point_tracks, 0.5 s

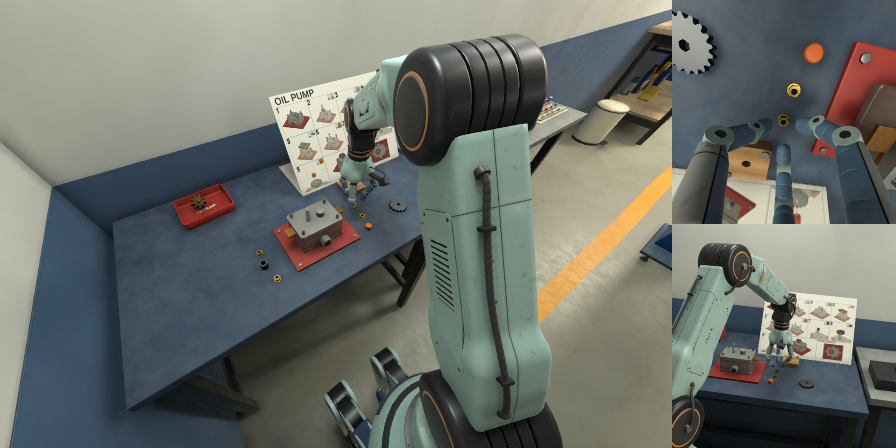R 58 -79 743, -1 65 76, -97 19 -17, 31, tips 0 -23 147, 21 12 147, -21 12 147. Camera 554, 0 -65 -76
0: (357.1, 163.8, 0.652)
1: (362.1, 195.6, 0.747)
2: (346.0, 198.4, 0.739)
3: (0.000, -0.023, 0.147)
4: (0.021, 0.012, 0.147)
5: (-0.021, 0.012, 0.147)

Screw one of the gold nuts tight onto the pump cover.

0: (356.6, 170.8, 0.669)
1: (359.8, 201.1, 0.763)
2: (347.6, 203.2, 0.757)
3: (0.000, -0.018, 0.146)
4: (0.016, 0.009, 0.145)
5: (-0.016, 0.009, 0.145)
